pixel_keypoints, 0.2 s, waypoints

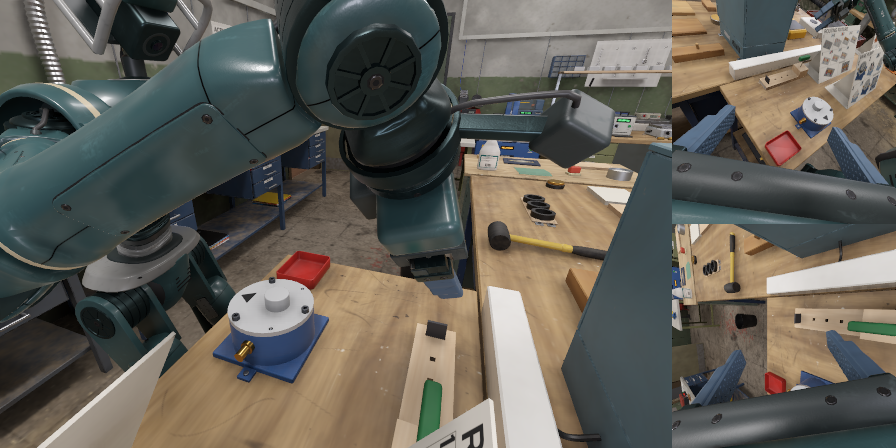R 99 9 296, 44 43 79, -3 89 -46, 96. L -55 -295 787, 33 78 -52, -90 10 -42, 110. Base. Camera 443, 0 -91 -40

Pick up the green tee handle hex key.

R609454586615531538616688457 L464284500452321500500325500 B500500500
